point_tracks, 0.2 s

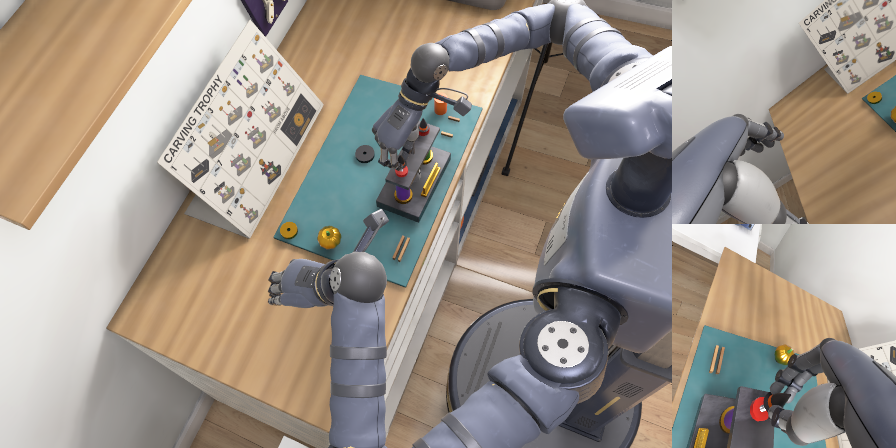R 137 -138 1311, 13 45 88, -73 65 -22, 9, tips 15 36 124, 24 60 125, 6 59 124, -10 42 56, -22 42 51. L -32 115 1024, 13 45 88, 90 31 -30, 96, tips 15 12 123, 21 -106 124, 4 -106 125, -13 -107 122, -28 -104 102. Base. Camera 2114, -13 -45 -88
0: (397.6, 123.8, 1.205)
1: (404.8, 153.3, 1.314)
2: (395.2, 161.8, 1.308)
3: (0.015, 0.036, 0.124)
4: (0.024, 0.060, 0.125)
5: (0.006, 0.059, 0.124)
6: (-0.010, 0.042, 0.056)
7: (-0.022, 0.042, 0.051)
10: (302.3, 264.3, 0.918)
11: (347.5, 305.1, 1.007)
12: (284.5, 280.7, 1.042)
13: (0.015, 0.012, 0.123)
14: (0.021, -0.106, 0.124)
15: (0.004, -0.106, 0.125)
16: (-0.013, -0.107, 0.122)
17: (-0.028, -0.104, 0.102)
base: (0.000, 0.000, 0.000)

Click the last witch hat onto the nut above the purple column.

0: (394.7, 125.4, 1.217)
1: (403.2, 156.5, 1.323)
2: (396.5, 162.5, 1.319)
3: (0.015, 0.044, 0.121)
4: (0.023, 0.055, 0.124)
5: (0.006, 0.055, 0.123)
6: (-0.011, 0.043, 0.055)
7: (-0.021, 0.041, 0.051)
10: (302.1, 264.6, 0.918)
11: (347.3, 305.3, 1.007)
12: (284.4, 281.0, 1.042)
base: (0.000, 0.000, 0.001)
